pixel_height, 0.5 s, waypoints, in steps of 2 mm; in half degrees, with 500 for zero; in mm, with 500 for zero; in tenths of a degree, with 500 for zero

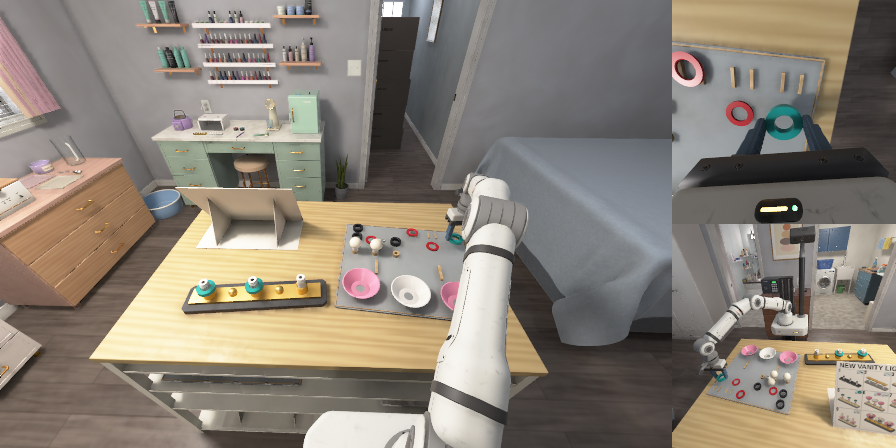R 455 633 703, 0 100 -1, 100 0 6, 53. Base. Camera 1514, 0 63 78, 100 0 0

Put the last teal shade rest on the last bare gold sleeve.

R416240458500500500494 B500500500
